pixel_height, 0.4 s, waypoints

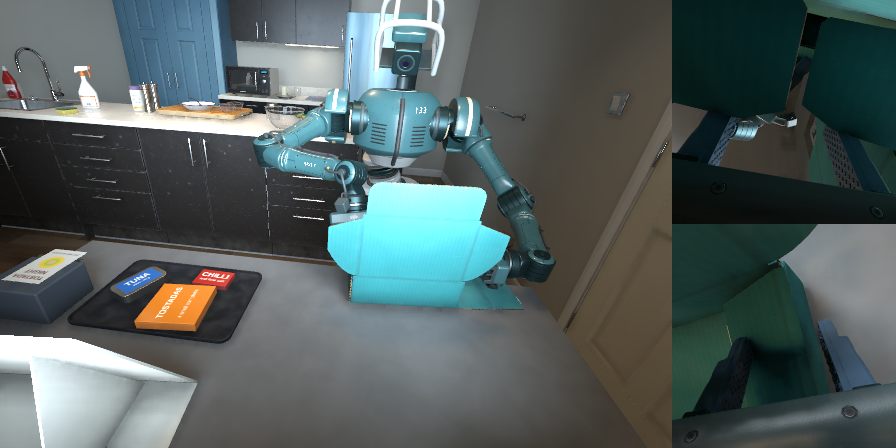R 73 407 599, 12 87 -47, -98 17 6, 55. L 283 395 616, -100 1 8, -8 -1 -100, 69. Base. Camera 477, 2 46 89, 100 -5 0

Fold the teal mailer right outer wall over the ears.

R350271043502500522501 L445260077499500499499 B500500500
